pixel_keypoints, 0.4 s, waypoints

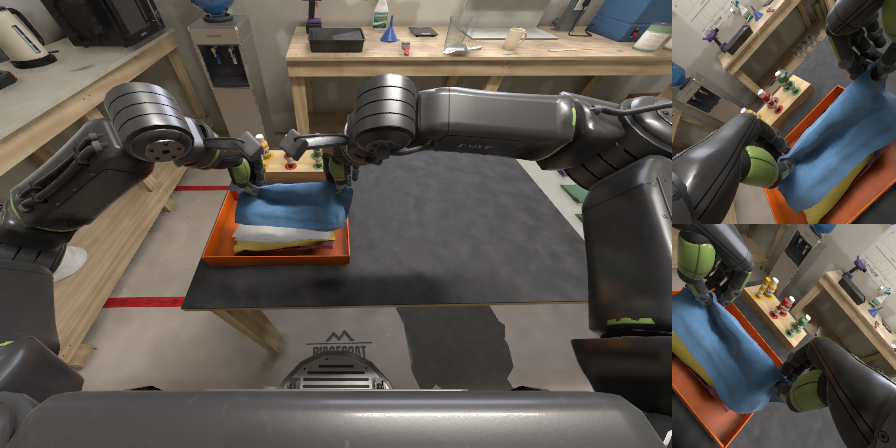R 1 -74 459, -1 61 79, -34 -75 57, 0, tips 16 44 122, 22 55 126, 4 54 124, -13 50 122, -27 52 110. L -168 -72 467, 1 61 80, -21 78 -59, 0, tips 16 -41 123, 22 -55 126, 4 -52 125, -13 -47 122, -28 -50 109. Base. Head 0 52. Camera 495, 0 -61 -79

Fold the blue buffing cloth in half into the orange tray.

R502364501502450497498438505t502510496i499491497m500498499r500501500l500500500 L399369501417452501421442501t501487495i499511496m501503498r500500500l500499500 B499541500 E500500
